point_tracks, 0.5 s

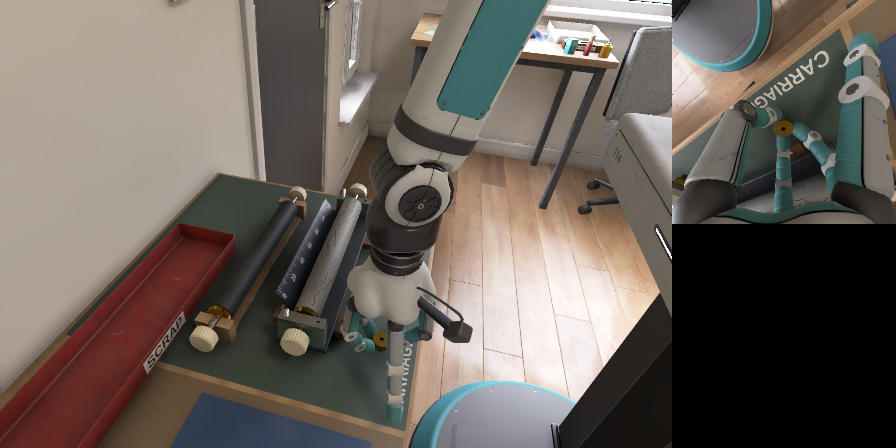R 62 157 567, -4 79 61, -96 -19 18, 20, tips 0 -18 145, 100 -33 140, 11 14 146, -11 14 146, -90 -29 145. Base. Camera 495, 4 -79 -61
0: (391.7, 275.9, 0.494)
1: (395.1, 342.6, 0.564)
2: (366.1, 335.4, 0.571)
3: (0.000, -0.018, 0.145)
4: (0.100, -0.033, 0.140)
5: (0.011, 0.014, 0.146)
6: (-0.011, 0.014, 0.146)
7: (-0.090, -0.029, 0.145)
base: (0.000, 0.000, 0.000)

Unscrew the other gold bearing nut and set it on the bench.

0: (391.4, 280.7, 0.500)
1: (389.3, 344.8, 0.571)
2: (371.1, 340.3, 0.575)
3: (0.000, -0.011, 0.142)
5: (0.006, 0.008, 0.142)
6: (-0.006, 0.008, 0.142)
7: (-0.090, -0.030, 0.145)
